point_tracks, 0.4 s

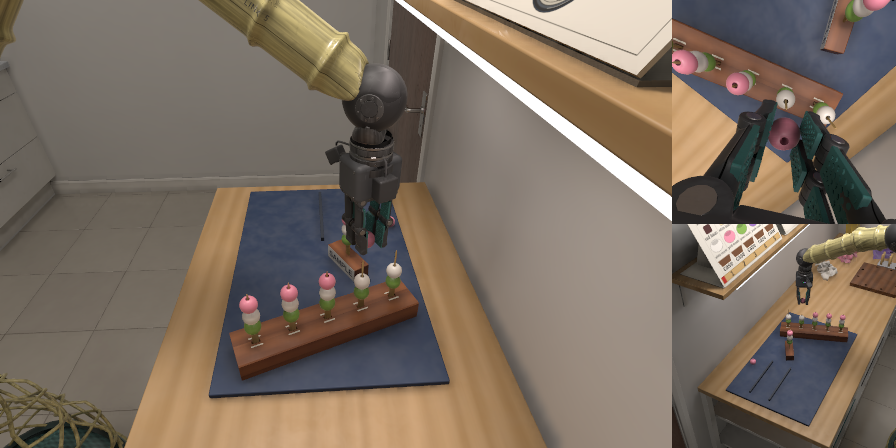R 51 18 666, 0 80 59, 87 -30 40, 26. Base. Camera 647, 0 -80 -59
0: (369.2, 170.6, 0.595)
1: (353.9, 237.9, 0.657)
2: (376.8, 229.5, 0.675)
base: (0.000, 0.000, 0.000)

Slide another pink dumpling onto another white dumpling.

0: (367.1, 176.8, 0.606)
1: (353.8, 241.8, 0.669)
2: (373.6, 234.5, 0.686)
